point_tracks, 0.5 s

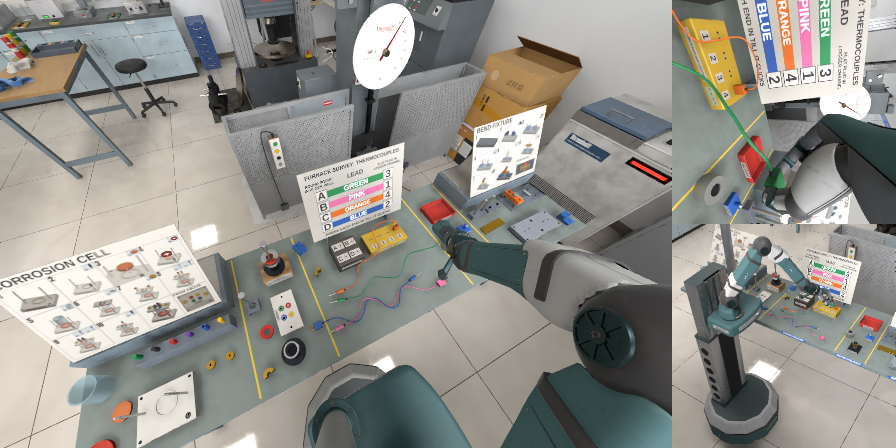R 371 42 733, 60 21 77, -41 -74 52, 10, tips 15 29 124, 15 63 125, 7 45 63. Base. Head 65 55. Camera 848, 0 -57 -82
0: (439.6, 229.0, 0.640)
1: (451.4, 239.6, 0.725)
2: (445.2, 232.5, 0.740)
3: (0.015, 0.029, 0.124)
4: (0.015, 0.063, 0.125)
5: (0.007, 0.045, 0.063)
base: (0.000, 0.000, 0.000)
head: (1.135, 0.960)

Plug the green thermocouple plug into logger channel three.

0: (439.5, 229.0, 0.641)
1: (450.4, 238.4, 0.728)
2: (446.2, 233.7, 0.739)
3: (0.015, 0.035, 0.122)
4: (0.016, 0.057, 0.123)
5: (0.007, 0.045, 0.064)
base: (-0.001, 0.000, 0.000)
